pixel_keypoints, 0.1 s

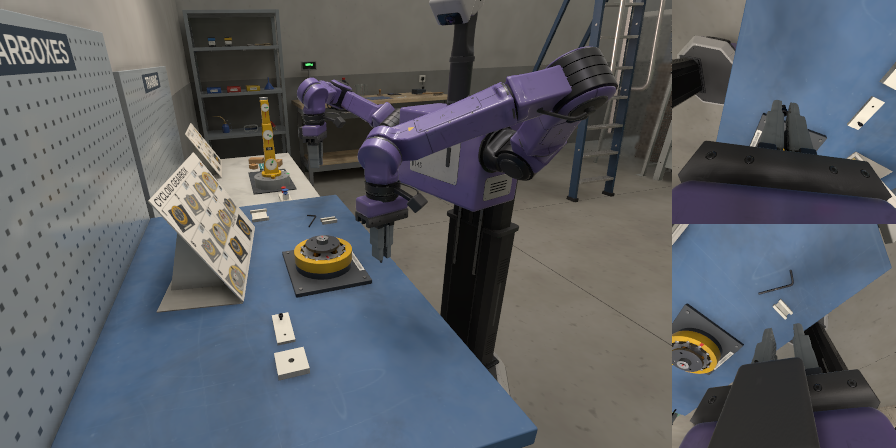R -62 -196 1208, 3 91 41, 27 -40 88, 26. L 94 57 781, 4 91 40, -87 23 -43, 9. Base. Camera 514, -3 -91 -41

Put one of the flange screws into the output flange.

R478351500 L545458501540541503548537498 B500500442
